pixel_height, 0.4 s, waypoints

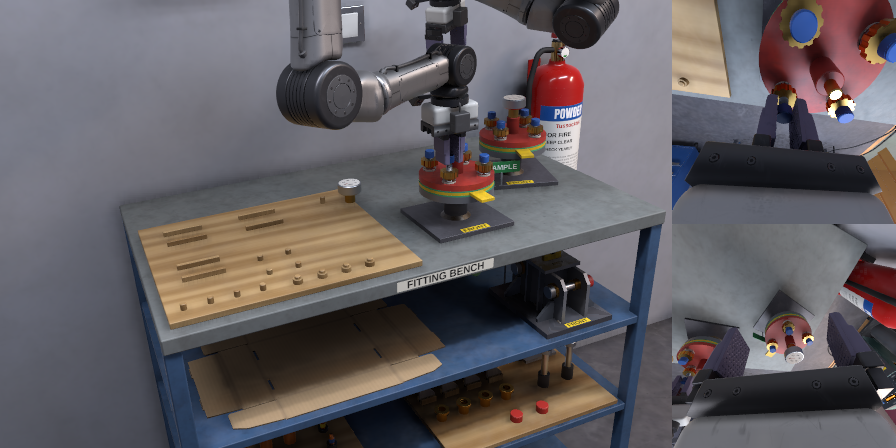R 240 317 1628, 7 99 14, 61 -16 78, 94. L 190 449 1258, 0 100 0, 93 0 37, 18. Base. Camera 609, -2 42 91, 100 6 0

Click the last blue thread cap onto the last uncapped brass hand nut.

L448156156500500500482 B500500500
